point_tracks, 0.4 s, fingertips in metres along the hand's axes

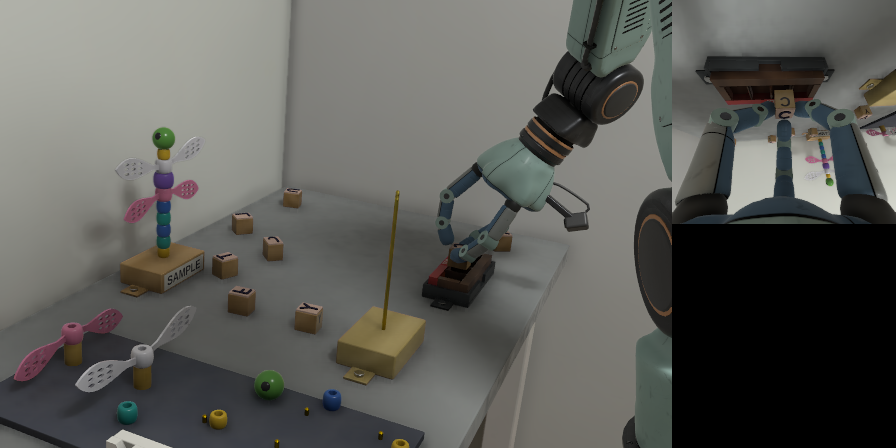R 150 24 999, -57 73 37, -66 -15 -74, 18, tips 0 -19 146, 16 10 146, -11 7 143. Base. Camera 407, 7 -94 -34
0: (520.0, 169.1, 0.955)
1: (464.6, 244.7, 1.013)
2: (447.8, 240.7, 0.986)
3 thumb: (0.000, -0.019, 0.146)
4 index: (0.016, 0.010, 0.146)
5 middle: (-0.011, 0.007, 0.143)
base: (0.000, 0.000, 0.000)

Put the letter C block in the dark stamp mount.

0: (519.4, 176.6, 0.958)
1: (460.7, 250.5, 1.011)
2: (450.6, 248.3, 0.994)
3 thumb: (0.000, -0.014, 0.144)
4 index: (0.011, 0.003, 0.143)
5 middle: (-0.011, 0.006, 0.144)
